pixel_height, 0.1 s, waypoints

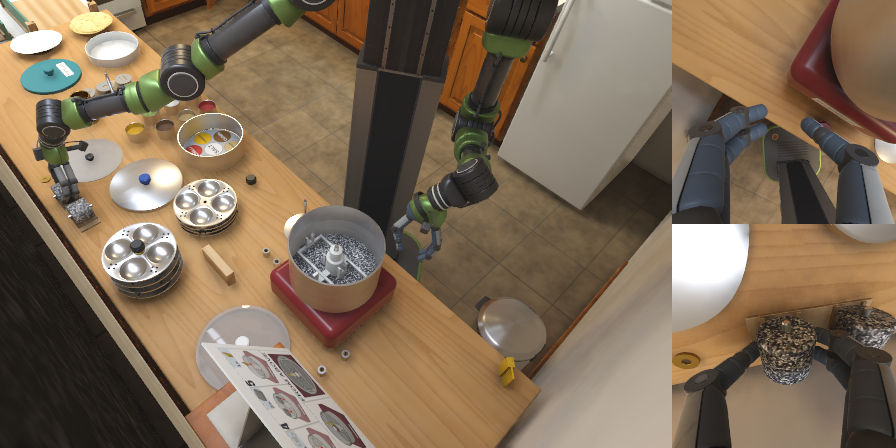R -700 1025 877, 0 94 -35, 71 -25 -66, 53, tips 0 -32 145, 12 38 147, -12 37 147. L 233 930 644, -17 94 -30, -94 -6 35, 36, tips 0 27 146, 12 -26 146, -12 -26 147. Base. Camera 1064, 4 79 61, 100 -5 0

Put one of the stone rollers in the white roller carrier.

R062185052501501500484t500534486i500470492m500469492 L411249134500500500499t500500500i500500500 B500500500
